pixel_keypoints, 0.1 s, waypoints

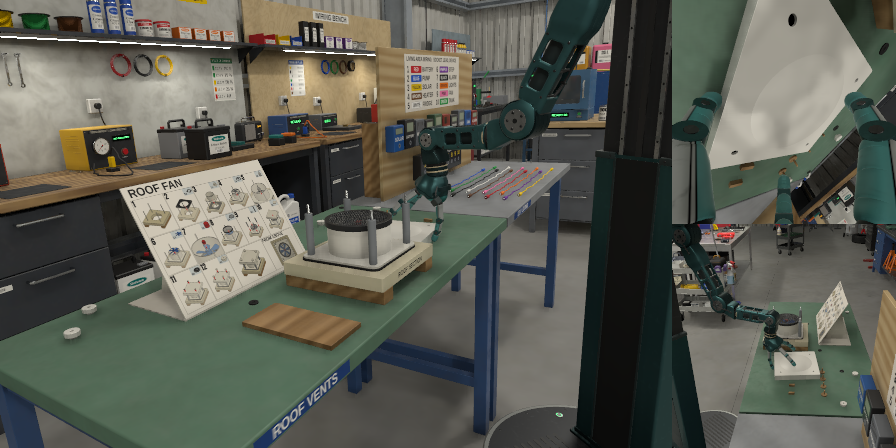R 219 -14 1452, -43 76 49, -75 -60 28, 148, tips 0 -85 152, 73 42 153, -73 42 152. Base. Camera 1233, -6 -96 -26

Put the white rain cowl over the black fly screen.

R604437493594509504557449487t500512503i500500500m500500501 B500500500
